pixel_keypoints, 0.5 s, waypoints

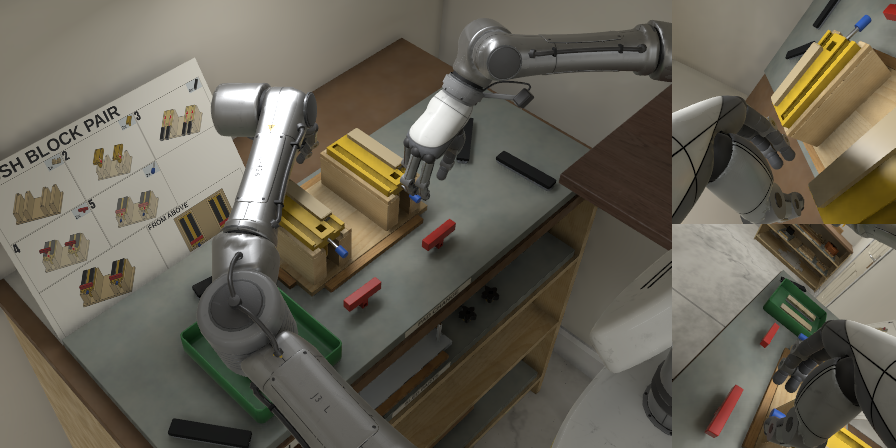R 155 -69 1372, -2 65 76, -72 52 -46, 35, tips 14 25 134, 26 76 135, 7 77 136, -11 43 71. L -83 -106 1420, -19 49 85, -72 52 -46, 34, tips 14 -25 134, 25 -76 136, 7 -76 136, -11 -43 71. Base. Camera 1127, -1 -67 -74

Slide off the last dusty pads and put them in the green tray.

R564297543564358545539383545t500500500i500500500m500500500r500500500 L493379476466454477492428479t500500500i500500500m500500500r500500499 B500500500
